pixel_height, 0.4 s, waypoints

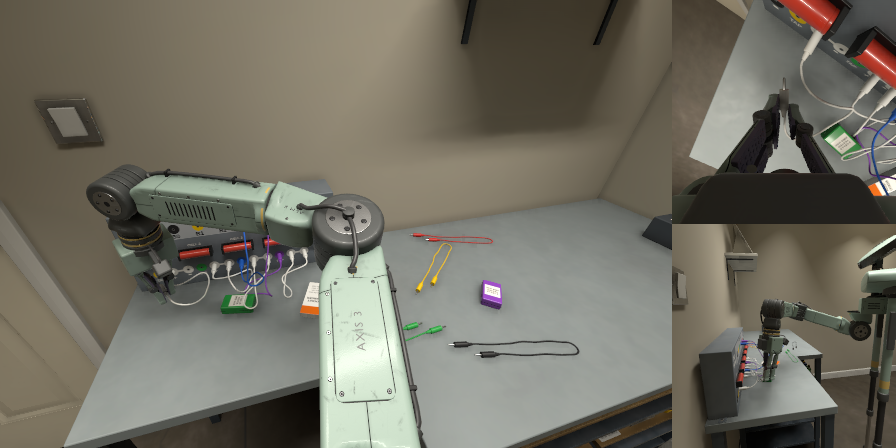R -366 433 434, -12 99 12, 69 0 72, 10. Base. Camera 518, 0 53 85, 100 0 0

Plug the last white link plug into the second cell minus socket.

R178288064503559502490 B500500500
